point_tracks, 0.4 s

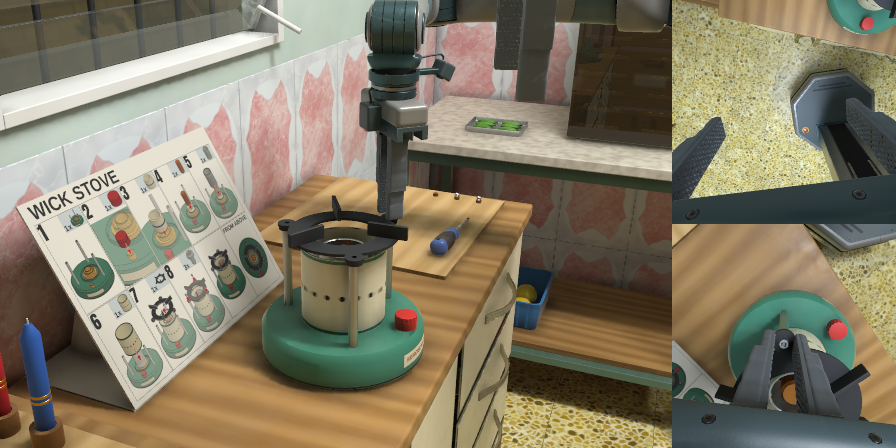R 79 -25 1116, 0 92 38, 35 36 -86, 20. L 170 -143 709, 0 92 38, 6 -38 92, 128. Base. Camera 1455, 0 -92 -38
0: (391.4, 126.9, 1.070)
1: (383.6, 201.8, 1.133)
2: (394.7, 210.9, 1.099)
10: (529.3, -68.2, 0.663)
11: (505.3, 55.5, 0.777)
12: (531.3, 86.5, 0.640)
base: (0.000, 0.000, 0.000)

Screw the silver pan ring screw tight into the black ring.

0: (390.9, 126.7, 1.071)
1: (384.6, 203.3, 1.127)
2: (393.2, 209.1, 1.105)
10: (529.1, -68.1, 0.663)
11: (505.1, 55.6, 0.777)
12: (531.0, 86.4, 0.641)
